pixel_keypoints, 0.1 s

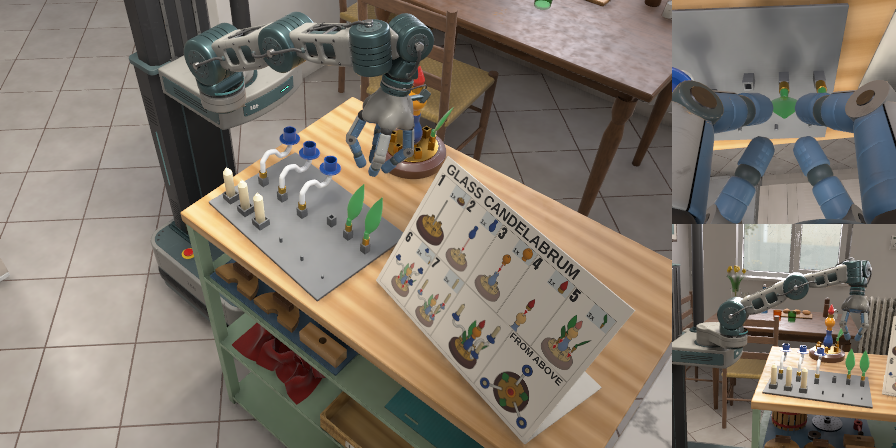R 78 -125 1313, -21 81 55, -6 55 -83, 30, tips 0 -25 157, 25 0 157, 0 24 158, -24 0 158. Base. Camera 1042, 0 -69 -72

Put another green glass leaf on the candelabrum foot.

R548345507530416504531433503t500499500i500500500m500500500r500500500 B500500500
